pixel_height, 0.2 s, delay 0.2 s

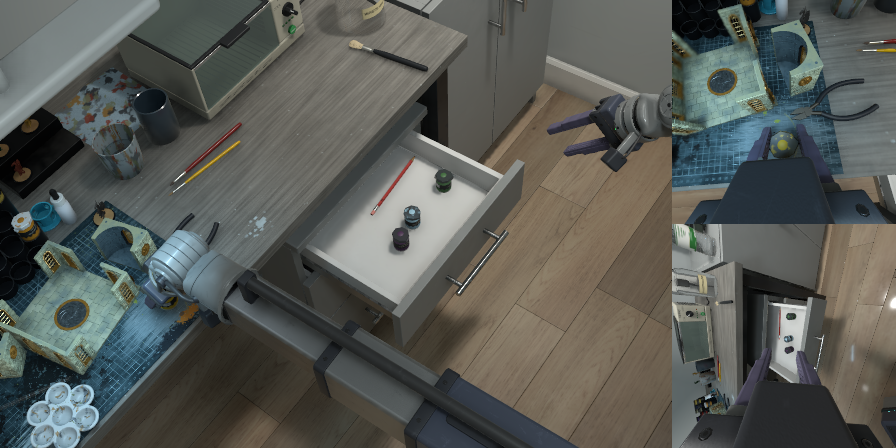R 245 1033 870, -54 72 44, 56 70 -44, 36. L -401 1066 652, -41 85 33, 63 0 78, 36. Camera 1356, -10 81 58, 99 12 0

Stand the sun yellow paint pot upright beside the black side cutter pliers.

R563138322 L163294279493500491464
